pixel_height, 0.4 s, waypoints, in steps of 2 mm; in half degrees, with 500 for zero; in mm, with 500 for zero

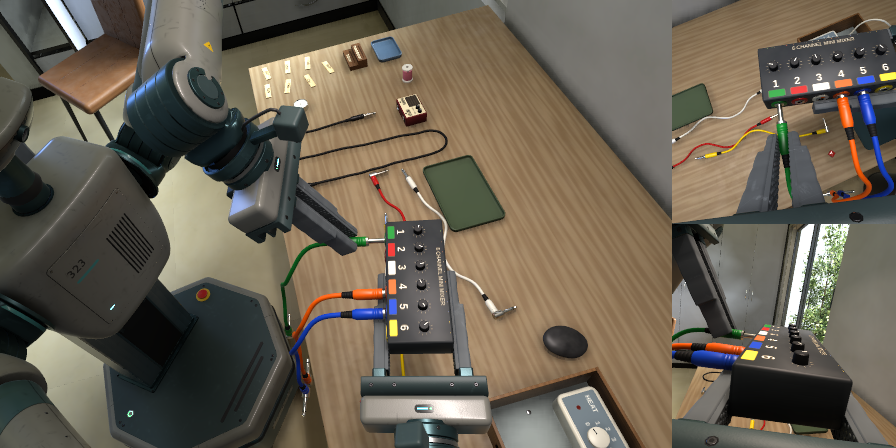R 28 522 280, 5 -1 100, 100 -2 -5, 70. L -57 496 338, 49 87 -2, -5 1 -100, 11. Camera 1601, -11 80 59, 99 14 0

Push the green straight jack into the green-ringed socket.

R415283540500500500490 L353236553500501500489
